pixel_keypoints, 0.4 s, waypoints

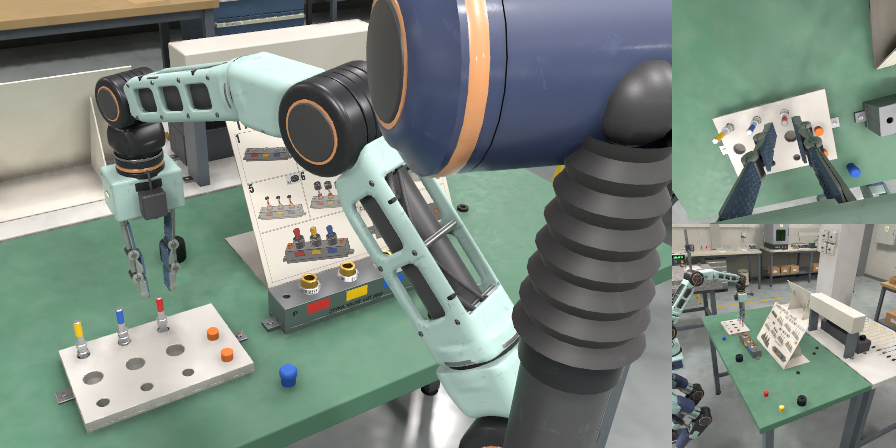R -266 80 1009, -2 86 51, 86 -24 45, 28. Base. Camera 695, 2 -86 -50

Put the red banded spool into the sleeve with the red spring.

R315505519308613518339600518 B500500500
